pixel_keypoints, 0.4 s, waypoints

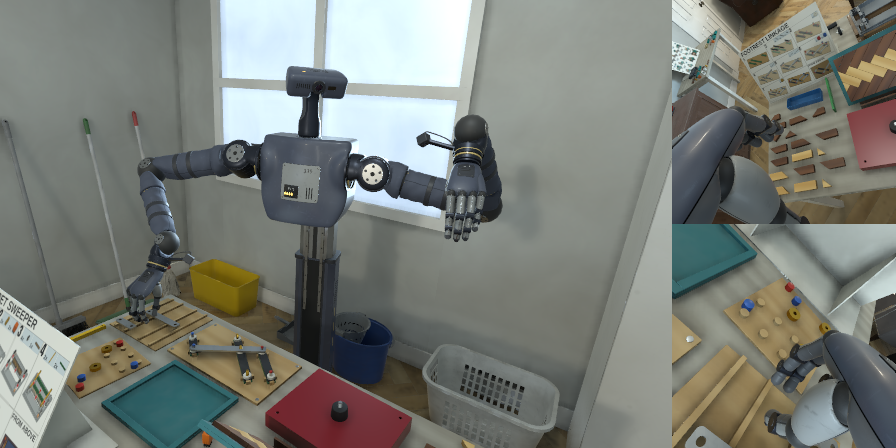R -556 273 1177, -5 95 31, -39 26 -88, 24, tips 14 27 124, 24 66 125, 7 66 125, -10 40 66, -22 39 60. L 249 4 853, -6 95 30, 27 -28 92, 96, tips 15 12 123, 21 -106 124, 4 -106 125, -13 -107 122, -28 -104 102. Base. Camera 718, 6 -95 -30

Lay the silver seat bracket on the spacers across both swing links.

R285576526297624527281635524t500500500i500500500m500500500r500500500l500500499 L622419500 B500500500
